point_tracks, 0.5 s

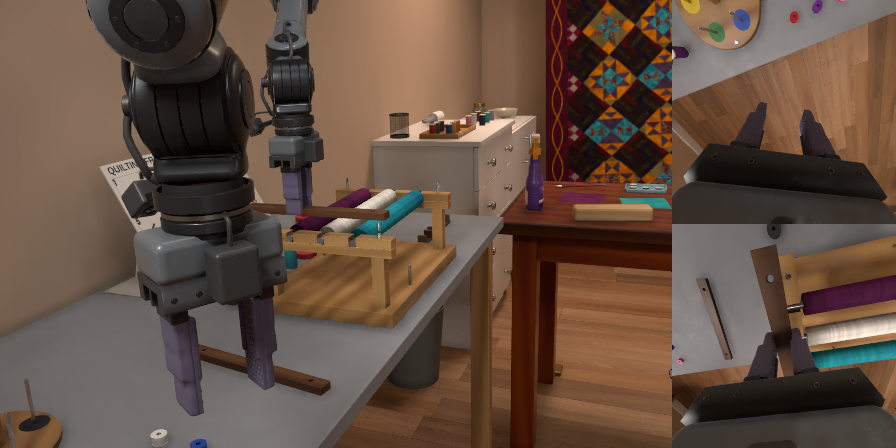R -63 -32 1125, 5 96 26, 42 -26 87, 23. L -84 118 498, 6 96 26, 82 -20 54, 48. Base. Camera 1262, -6 -96 -26
0: (293.3, 134.4, 1.094)
1: (292.2, 207.6, 1.107)
2: (304.0, 201.6, 1.144)
10: (207.2, 227.0, 0.467)
11: (264.0, 365.5, 0.517)
12: (181.9, 394.6, 0.480)
base: (0.000, 0.000, 0.000)

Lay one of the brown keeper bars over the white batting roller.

0: (298.3, 136.9, 1.112)
1: (300.3, 207.2, 1.135)
2: (305.8, 204.5, 1.152)
10: (207.0, 226.9, 0.467)
11: (264.1, 365.6, 0.516)
12: (181.9, 394.7, 0.480)
